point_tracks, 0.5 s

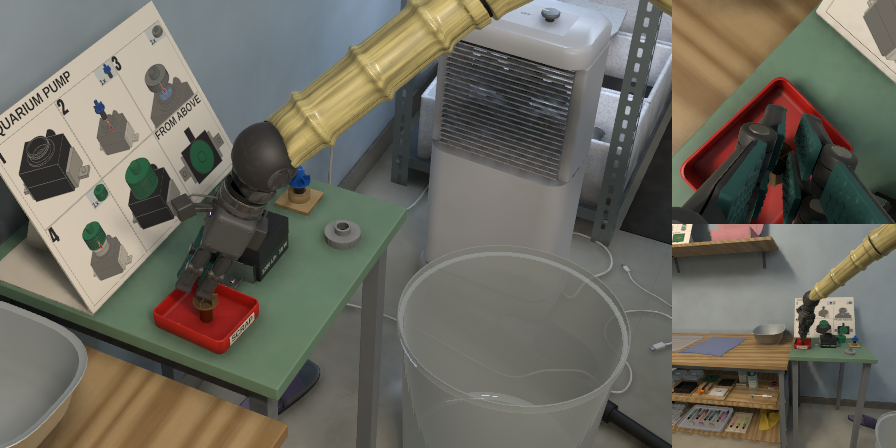R -190 75 1540, -44 69 57, 1 -63 77, 10. Camera 1109, 1 -78 -63
0: (230.6, 216.9, 1.472)
1: (195.6, 285.2, 1.528)
2: (197.9, 270.3, 1.552)

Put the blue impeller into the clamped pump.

0: (230.7, 216.9, 1.472)
1: (195.0, 289.9, 1.521)
2: (198.7, 265.7, 1.559)
